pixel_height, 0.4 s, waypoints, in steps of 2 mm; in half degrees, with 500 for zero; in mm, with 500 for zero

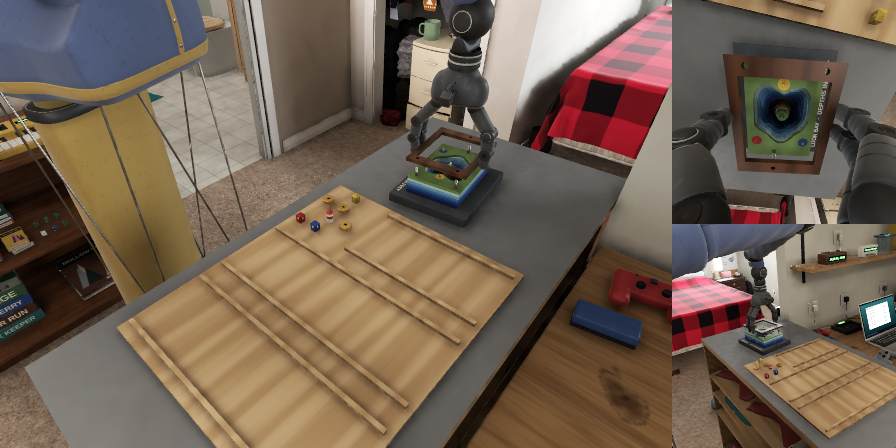R 226 465 816, -1 100 1, -81 -2 59, 127, tips 0 -77 177, 15 73 178, -15 73 178. Camera 1438, -2 63 78, 100 4 0

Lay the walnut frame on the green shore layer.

R449150484500500499486t500532502i500475502m500474501
